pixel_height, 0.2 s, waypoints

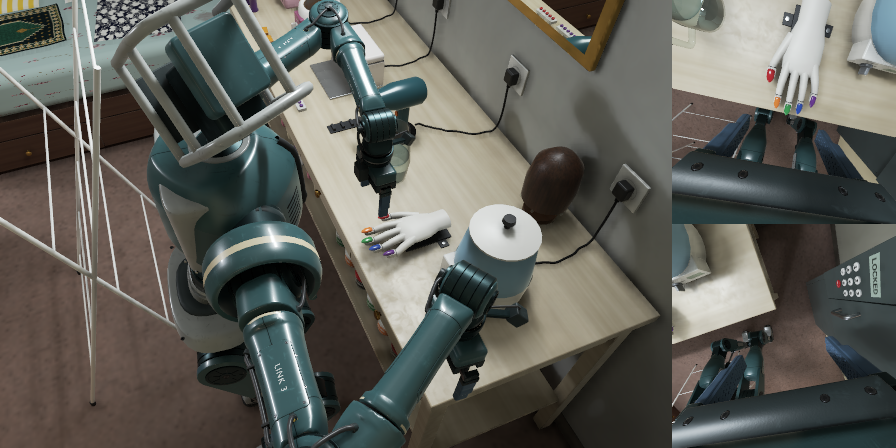R 166 816 379, 0 100 0, 27 0 -96, 110. L 76 925 828, 0 100 -1, 36 0 -93, 90. Base. Camera 1117, -1 78 63, 100 1 0

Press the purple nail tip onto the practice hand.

done
